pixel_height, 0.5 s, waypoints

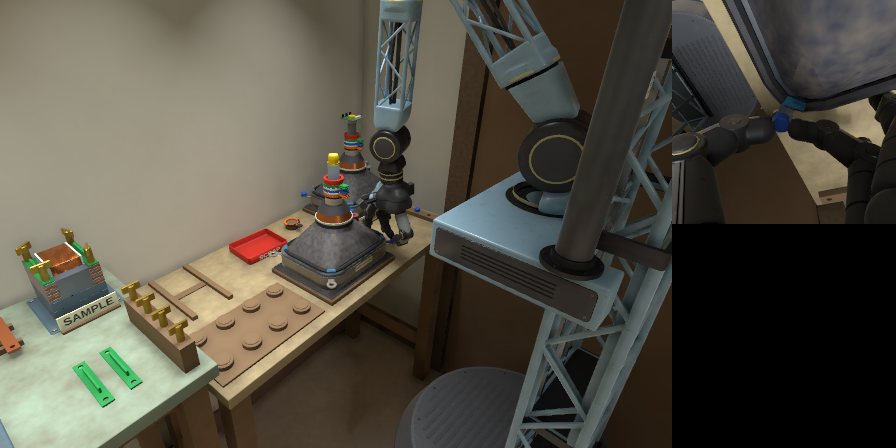R 151 592 997, 8 100 3, -41 0 91, 11, tips 0 -21 157, 30 94 176, 0 14 160, -30 94 176. Camera 646, 0 48 88, 100 1 0

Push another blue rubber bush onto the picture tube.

R392236058500500500502t500499502i500501500m500501502r500501500
